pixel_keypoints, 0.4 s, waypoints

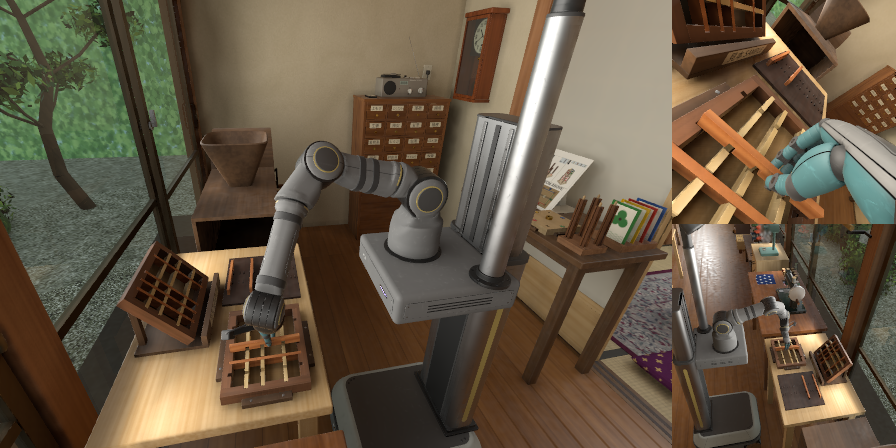R -161 276 777, -1 88 47, -14 -46 88, 6, tips 12 30 105, 18 48 106, 4 50 105. Base. Camera 649, 2 -89 -45

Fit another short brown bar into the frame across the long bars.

R429615503432677507433667498t500502500i500498499m499499500 B500500500
